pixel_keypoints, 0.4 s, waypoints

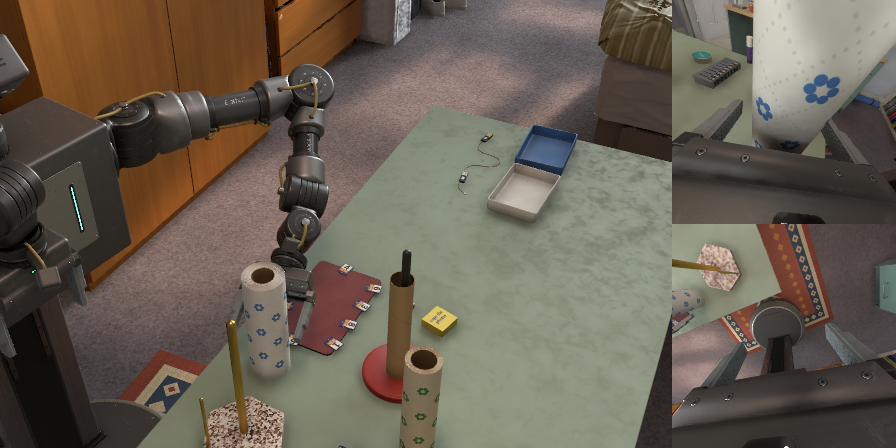R -400 133 1085, 1 79 61, -59 50 -64, 110. L -125 187 1418, -26 83 -50, -96 -16 22, 110. Camera 1120, -1 -79 -61

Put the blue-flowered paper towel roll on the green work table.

R188543500 L455537516
